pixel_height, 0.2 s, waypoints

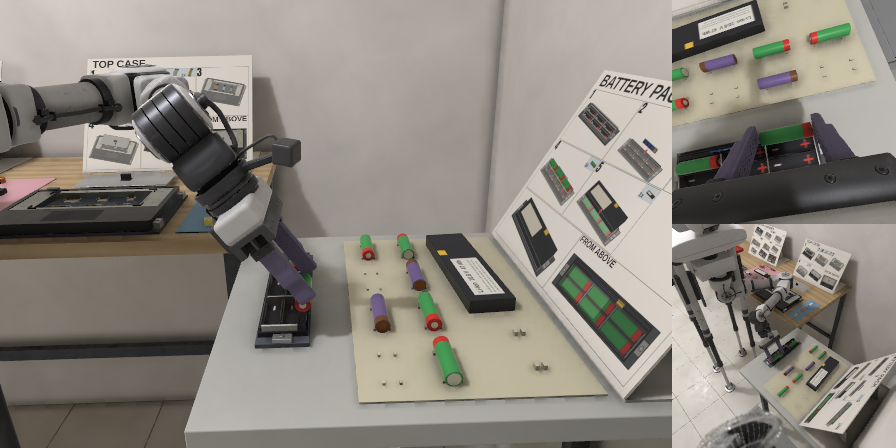R -44 280 565, 58 82 1, 2 0 -100, 64. Camera 340, -1 35 93, 100 2 0

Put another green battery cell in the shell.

R303277057500500500495
